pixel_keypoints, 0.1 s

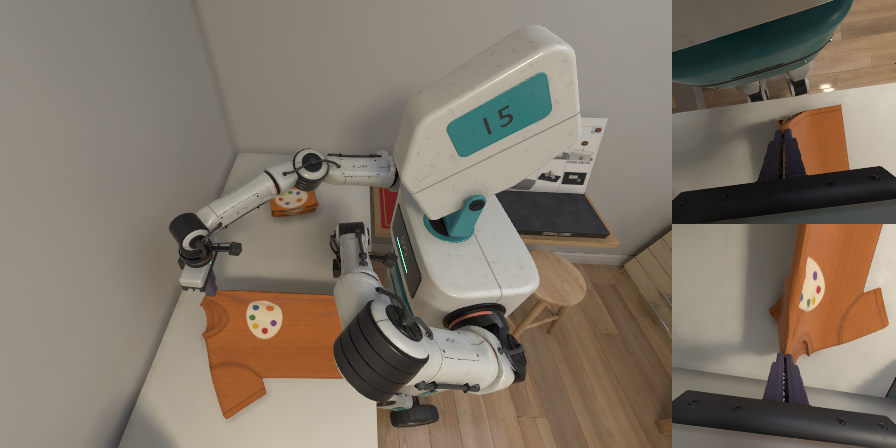R -336 179 829, -14 63 76, -4 77 -64, 3. L 45 193 823, 5 64 76, -4 77 -64, 5. Base. Camera 1675, 1 -64 -77

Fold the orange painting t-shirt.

R365557482375589481372597487 L515570477516614475516598482 B500500500
